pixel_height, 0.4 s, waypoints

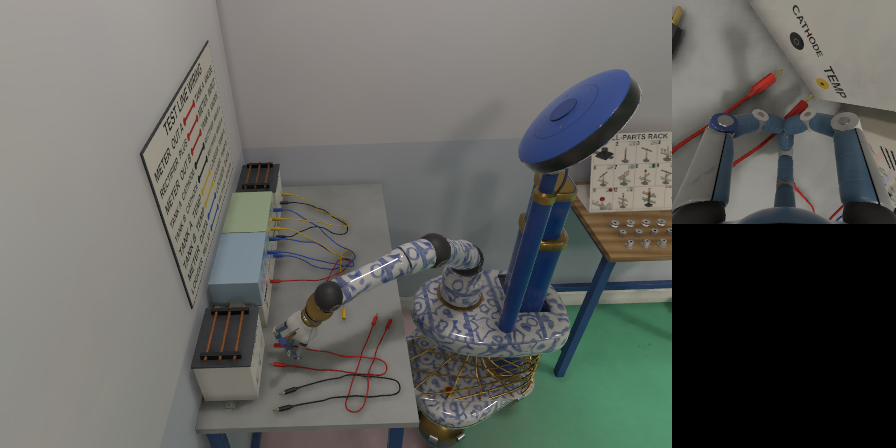R -174 1099 829, -51 86 7, -30 -25 92, 1, tips 0 -8 133, 7 4 130, -6 6 133. Base. Camera 1134, -2 63 78, 100 3 0

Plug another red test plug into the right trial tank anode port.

R301331108501489511499t500506496i497499498m507493494 B500500500
